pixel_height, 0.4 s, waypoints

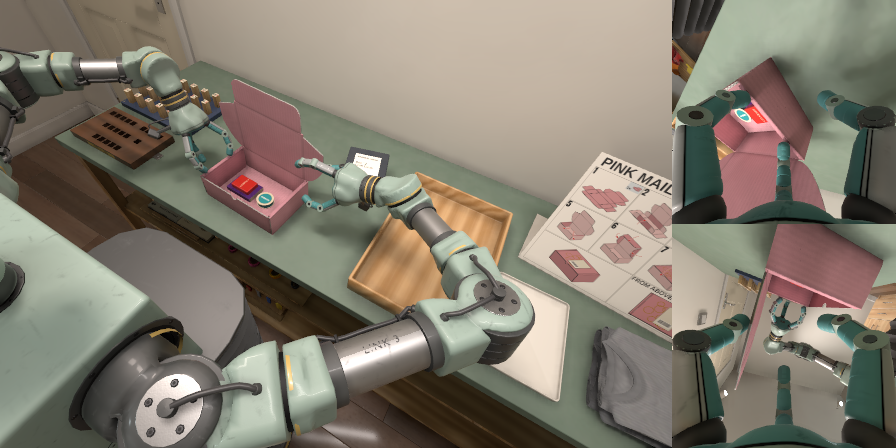R -23 528 527, -81 33 49, -56 -16 -81, 85, tips 0 -51 147, 44 25 147, -43 25 147. L -302 603 653, 36 90 -25, -74 44 51, 84, tips 0 50 147, 44 -25 146, -43 -25 146. Base. Camera 680, 6 80 60, 100 -7 0

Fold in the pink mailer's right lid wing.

R279181149506519503499t500501500i500500500m500500500 L211163060501499505501t500500500i501507502m492513501 B500500500
